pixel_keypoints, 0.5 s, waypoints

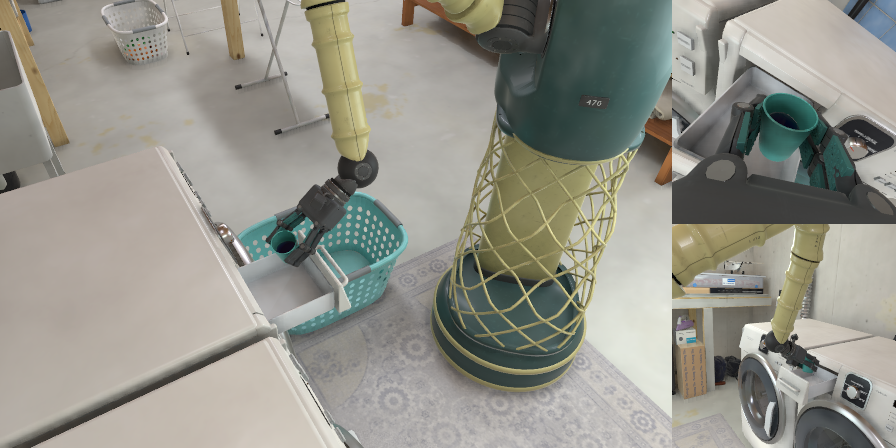R -107 52 1151, -67 74 7, -65 -62 44, 52. Camera 825, -2 -73 -69

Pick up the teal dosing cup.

R480468487459547506439520496
